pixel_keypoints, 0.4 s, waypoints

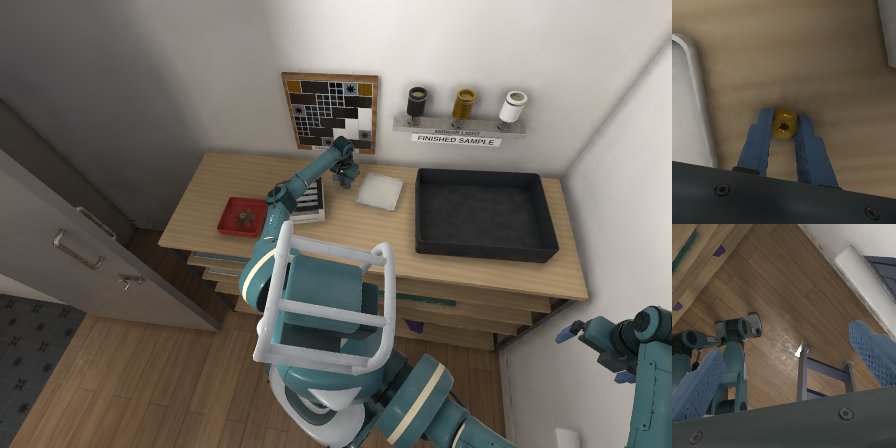R 537 281 695, 7 54 84, 74 53 -41, 110. L 38 -162 1346, 6 54 84, -84 -43 34, 21. Base. Camera 1055, -7 -54 -84

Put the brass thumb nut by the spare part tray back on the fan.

R789676500 L506404489505435487510437492 B500500500
